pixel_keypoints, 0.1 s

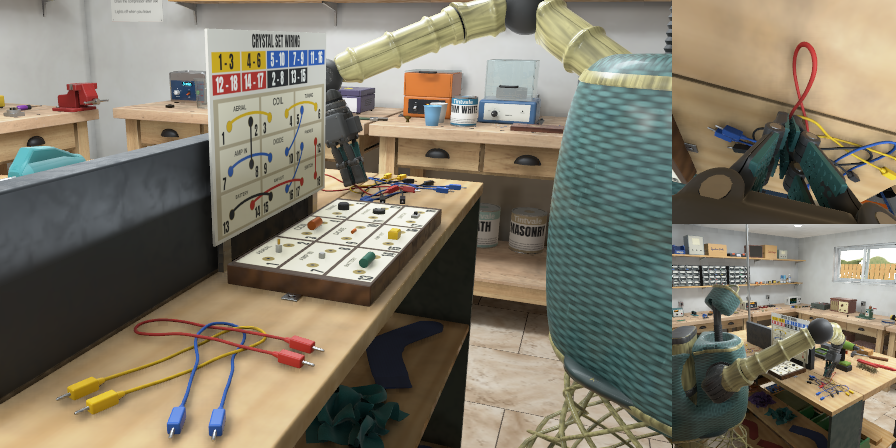R 42 -107 1471, 30 94 13, 39 -24 89, 2. Base. Camera 1219, 2 -96 -27

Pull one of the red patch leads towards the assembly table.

R503350501516428503519426498
